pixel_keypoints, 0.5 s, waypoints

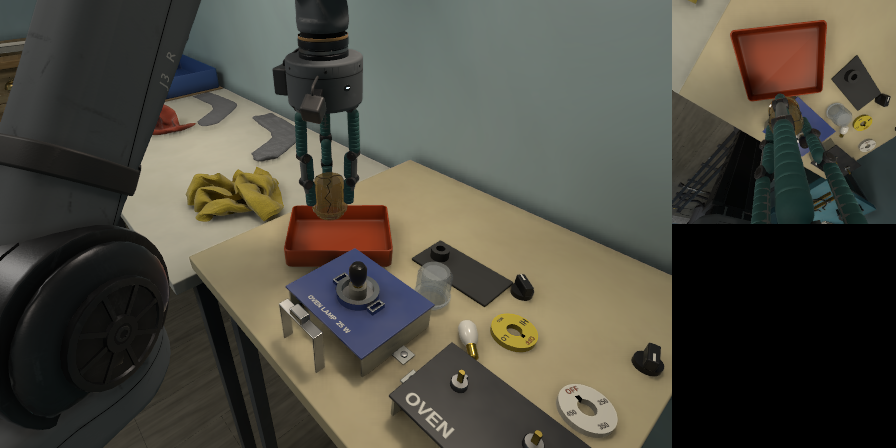R -11 -53 632, 2 82 57, 82 -34 46, 50. Camera 474, -2 -82 -58

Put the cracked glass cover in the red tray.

R481389653466479672502483608
